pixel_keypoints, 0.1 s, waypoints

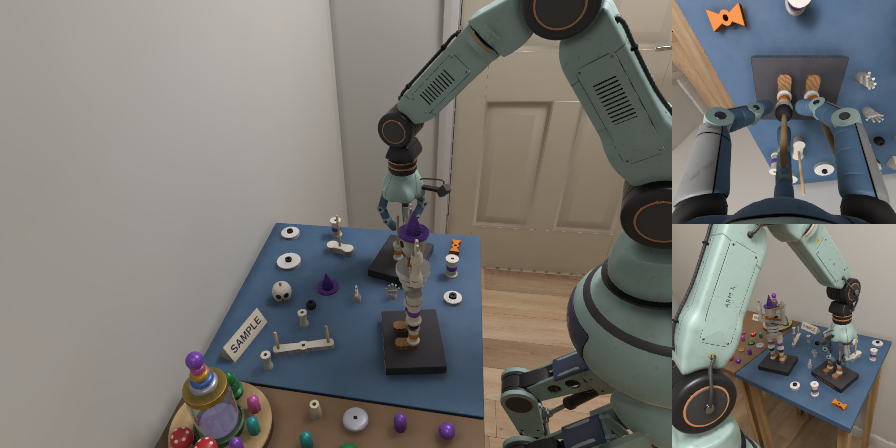R 154 6 1086, 10 80 59, -84 39 -38, 32, tips 0 -24 146, 21 12 146, -21 12 147. Base. Camera 1549, -8 -81 -59

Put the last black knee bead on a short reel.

R562396456573461461553476458t500500500i501501500m500500500 B499500501
